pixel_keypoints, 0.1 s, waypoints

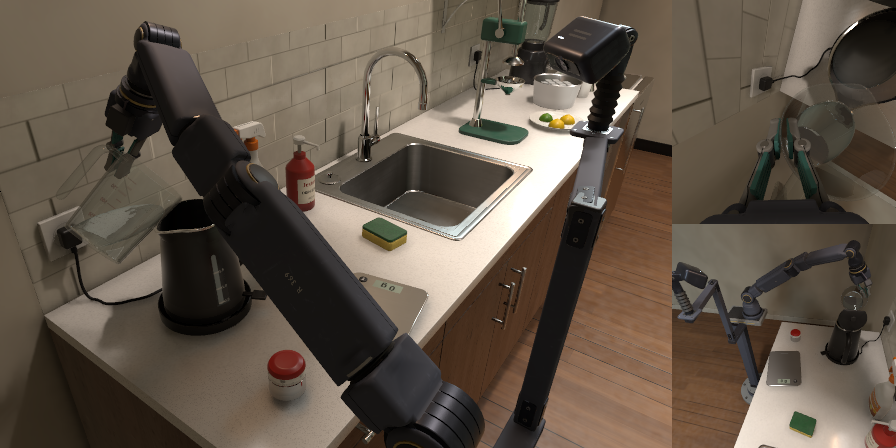R -355 -96 867, -47 68 56, 83 56 2, 7. Camera 684, 1 -86 -51

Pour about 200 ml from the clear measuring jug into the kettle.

R321319527287399510296411509
